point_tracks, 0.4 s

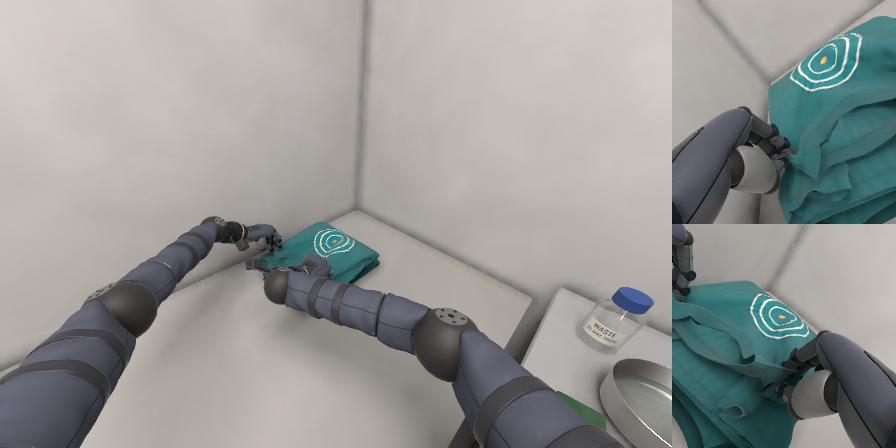R -68 159 716, 4 59 80, 45 -73 51, 0, tips 14 47 120, 20 60 126, 3 58 125, -13 53 122, -28 54 109. L -209 90 841, 24 70 67, -65 63 -43, 0, tips 16 -50 119, 21 -58 125, 4 -54 124, -13 -51 122, -27 -53 109. Base. Head 8 32. Camera 1412, 0 -85 -53
0: (306.2, 258.1, 0.620)
1: (310.0, 280.7, 0.711)
2: (313.5, 274.9, 0.721)
3: (0.014, 0.047, 0.120)
4: (0.020, 0.060, 0.126)
5: (0.003, 0.058, 0.125)
6: (-0.013, 0.053, 0.122)
7: (-0.028, 0.054, 0.109)
10: (258.0, 225.0, 0.760)
11: (271.5, 251.4, 0.837)
12: (275.9, 247.4, 0.845)
13: (0.016, -0.050, 0.119)
14: (0.021, -0.058, 0.125)
15: (0.004, -0.054, 0.124)
16: (-0.013, -0.051, 0.122)
17: (-0.027, -0.053, 0.109)
base: (0.000, 0.000, 0.000)
head: (0.140, 0.559)

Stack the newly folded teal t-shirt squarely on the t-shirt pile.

0: (305.6, 257.5, 0.617)
1: (309.6, 280.3, 0.708)
2: (313.1, 274.4, 0.718)
3: (0.021, 0.078, 0.101)
4: (0.020, 0.033, 0.114)
5: (0.005, 0.047, 0.120)
6: (-0.013, 0.051, 0.122)
10: (256.5, 224.3, 0.756)
11: (270.6, 250.6, 0.833)
12: (275.1, 246.6, 0.841)
13: (0.021, -0.076, 0.102)
14: (0.020, -0.033, 0.114)
15: (0.005, -0.043, 0.119)
17: (-0.028, -0.052, 0.109)
